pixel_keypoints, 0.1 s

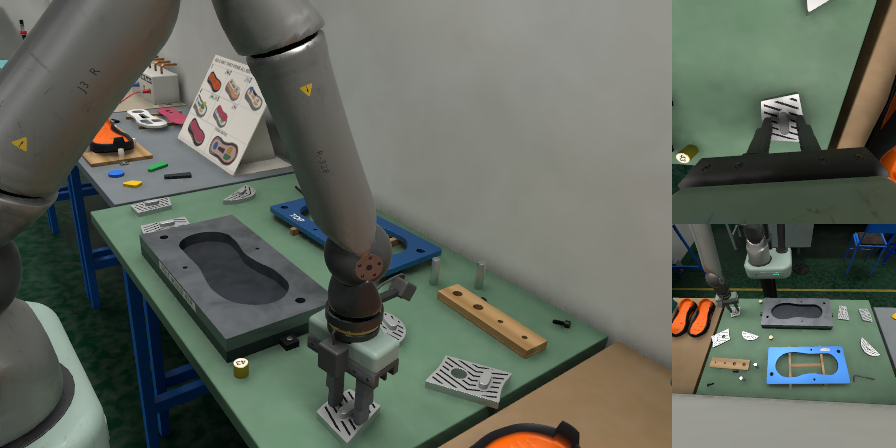R 16 235 722, -4 91 42, 73 31 -61, 34. Base. Camera 538, 4 -91 -42

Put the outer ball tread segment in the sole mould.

R516654498504760487518775512
